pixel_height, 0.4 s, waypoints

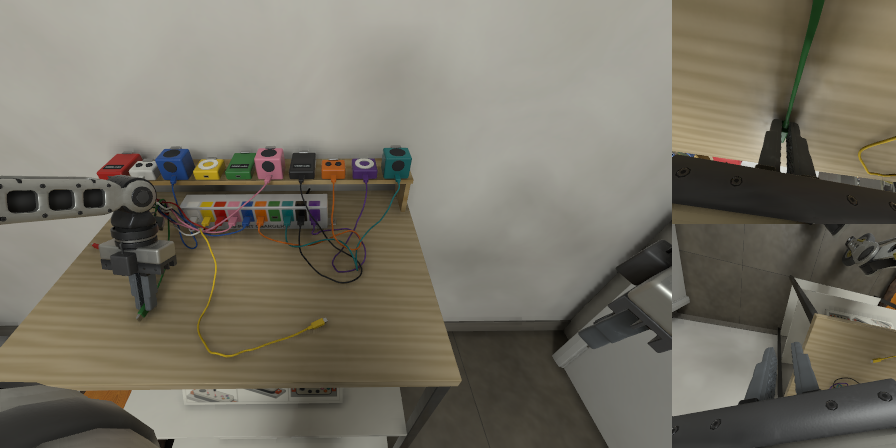R 300 311 165, -8 98 16, -90 0 -44, 19. L -362 487 318, -5 90 -43, 99 1 -11, 8. Base. Head 25 42. Camera 505, 0 67 74, 100 0 0

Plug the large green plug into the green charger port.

L160285054500461500492 B500500500
